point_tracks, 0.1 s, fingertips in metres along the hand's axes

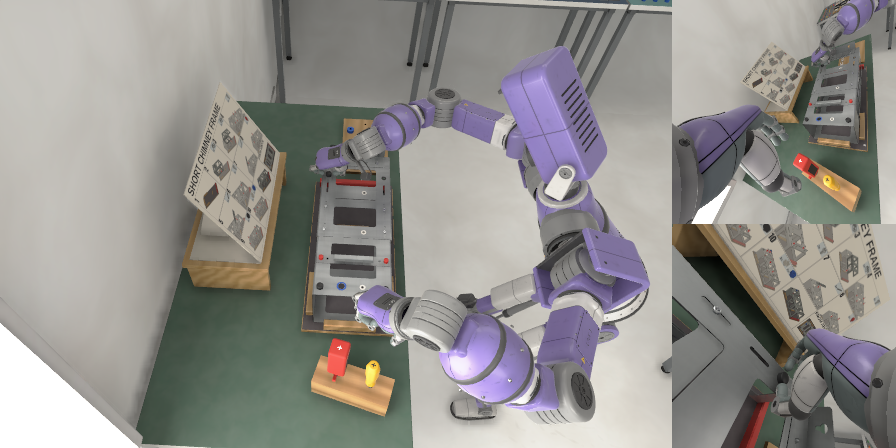R -22 -151 1467, -3 28 96, -100 -7 -1, 12, tips 17 27 107, 17 66 108, 6 44 70, -10 40 63. L 82 186 899, -3 62 79, 64 61 -46, 60, tips 15 -9 124, 24 -84 125, 6 -84 125, -10 -40 66. Base. Camera 1211, 3 -62 -78
0: (328.3, 156.2, 1.352)
1: (332.9, 173.1, 1.467)
2: (322.1, 172.3, 1.467)
3 thumb: (0.017, 0.027, 0.107)
4 index: (0.017, 0.066, 0.108)
5 middle: (0.006, 0.044, 0.070)
6 ring: (-0.010, 0.040, 0.063)
10: (386.8, 291.0, 0.805)
11: (394.7, 339.9, 0.881)
12: (365.0, 309.0, 0.917)
13 thumb: (0.015, -0.009, 0.124)
14 index: (0.024, -0.084, 0.125)
15 middle: (0.006, -0.084, 0.125)
16 ring: (-0.010, -0.040, 0.066)
base: (0.000, 0.000, 0.000)

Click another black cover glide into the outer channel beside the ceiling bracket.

0: (328.3, 156.1, 1.352)
1: (332.9, 173.1, 1.467)
2: (322.1, 172.3, 1.467)
3 thumb: (0.017, 0.028, 0.107)
5 middle: (0.006, 0.044, 0.074)
6 ring: (-0.010, 0.041, 0.065)
10: (386.6, 291.0, 0.805)
11: (394.6, 339.9, 0.881)
12: (364.9, 309.0, 0.918)
15 middle: (0.006, -0.085, 0.125)
